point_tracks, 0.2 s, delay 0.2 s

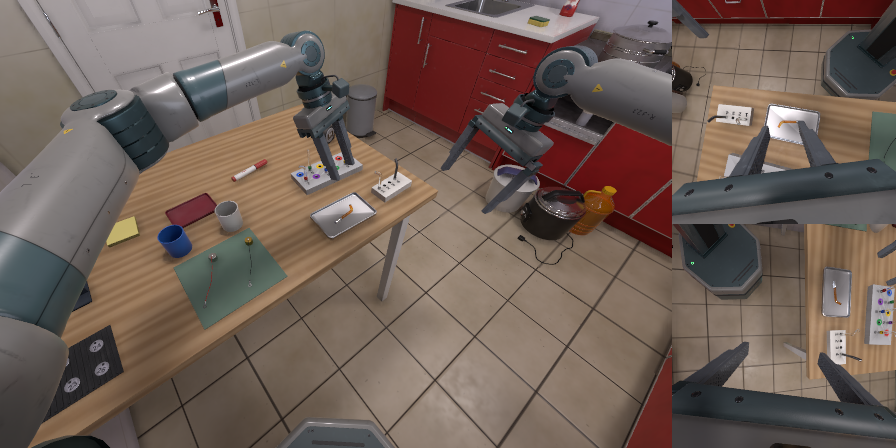R 300 -88 653, -26 61 75, -48 -76 45, 128. L 14 -140 706, 31 71 64, -58 67 -46, 53. Camera 611, 0 -66 -75
0: (503.3, 141.6, 0.563)
1: (489.6, 208.4, 0.620)
2: (445.2, 163.2, 0.686)
10: (324.6, 121.1, 0.630)
11: (332.2, 175.2, 0.689)
12: (349.1, 158.1, 0.723)

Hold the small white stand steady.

0: (475.4, 143.8, 0.616)
1: (442.5, 200.9, 0.673)
2: (436.7, 156.2, 0.753)
10: (348.0, 125.7, 0.704)
11: (367.1, 168.6, 0.763)
12: (367.7, 154.8, 0.801)
